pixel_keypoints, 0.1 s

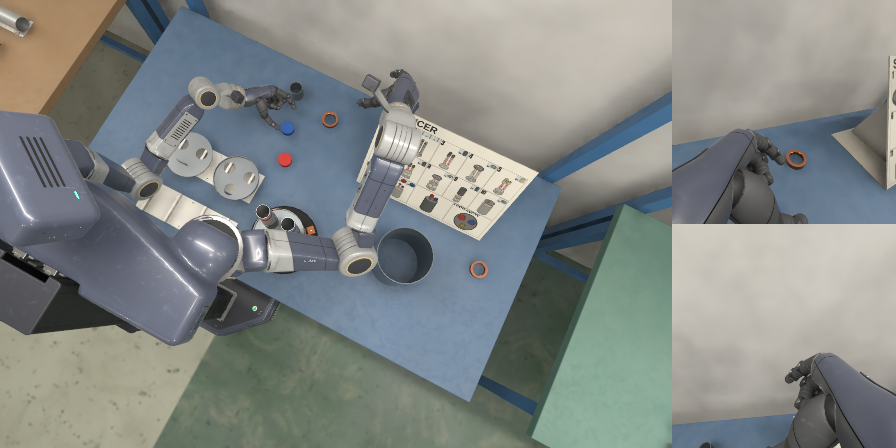R 94 -297 907, -44 -33 83, 74 -66 12, 58, tips 15 -3 124, 15 96 126, 6 44 74, -10 40 66, -21 39 60. L -150 -316 1208, 57 53 63, -57 80 -16, 42, tips 15 -8 125, 15 -85 126, 6 -44 74, -10 -41 66, -21 -39 60. Base. Camera 1260, 1 -18 -98

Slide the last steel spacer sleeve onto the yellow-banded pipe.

R573302500530312501553281500t500500500i499499500m500500500r500500500l500500500 L416286512441340512452310514t500500500i500500500m500500500r500500499l500500500 B500500500
